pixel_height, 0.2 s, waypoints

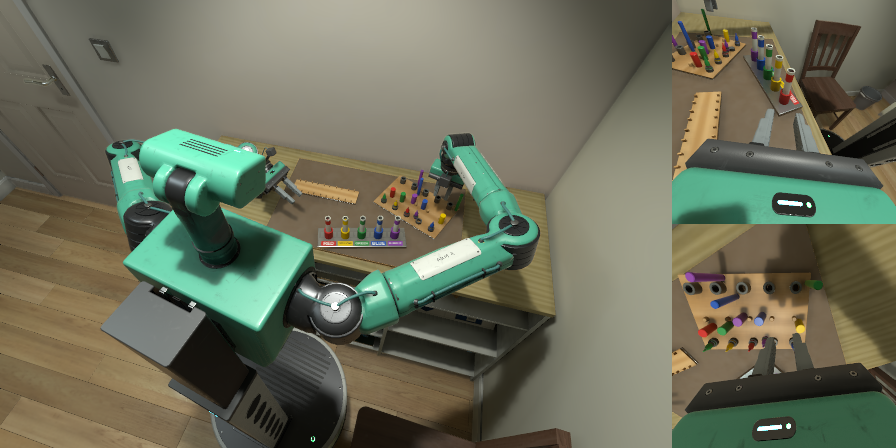R 343 906 797, -1 100 0, 86 1 -51, 26. L -150 909 794, 74 44 -51, -56 0 -83, 30. Base. Camera 1044, -1 80 60, 100 1 0

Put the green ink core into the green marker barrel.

R455190137500502499500 B500500500
